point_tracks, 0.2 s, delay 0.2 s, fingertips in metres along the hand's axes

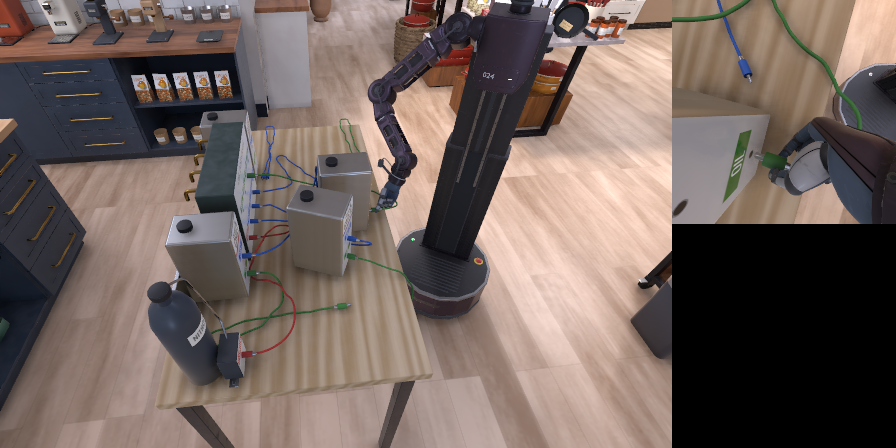R 152 -54 1343, -46 86 -20, -2 22 98, 5, tips 14 28 104, 13 53 105, 5 38 52, -8 36 47, -18 35 43. Base. Camera 1830, 0 -70 -71
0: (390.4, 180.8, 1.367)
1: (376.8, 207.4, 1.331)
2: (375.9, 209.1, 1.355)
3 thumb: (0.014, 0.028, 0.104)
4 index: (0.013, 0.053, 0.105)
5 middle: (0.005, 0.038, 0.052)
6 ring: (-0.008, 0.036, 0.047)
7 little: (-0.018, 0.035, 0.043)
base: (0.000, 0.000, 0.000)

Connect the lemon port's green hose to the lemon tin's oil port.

0: (389.2, 180.9, 1.366)
1: (375.5, 207.7, 1.332)
2: (374.9, 209.1, 1.352)
3 thumb: (0.014, 0.039, 0.100)
4 index: (0.015, 0.041, 0.101)
